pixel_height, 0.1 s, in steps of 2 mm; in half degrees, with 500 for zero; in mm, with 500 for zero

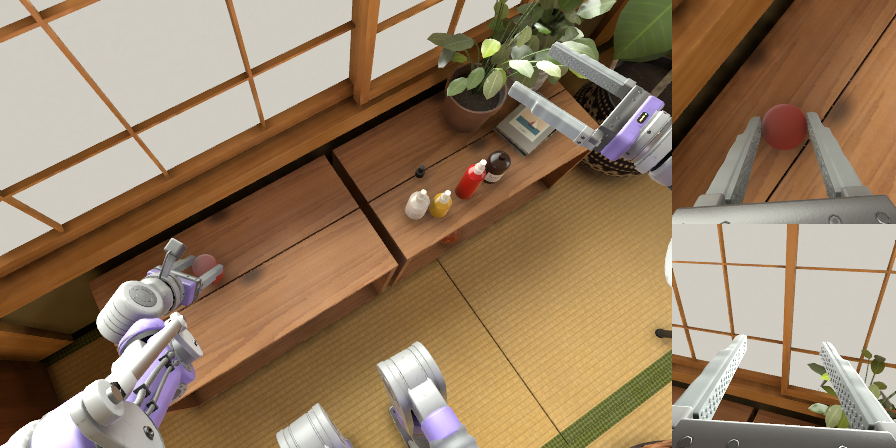R 261 469 370, -72 7 69, 69 6 72, 80. L -258 853 212, 16 85 50, 95 1 -31, 49. Camera 1226, 0 94 33, 100 0 0

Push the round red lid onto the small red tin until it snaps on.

L203265184500500500490
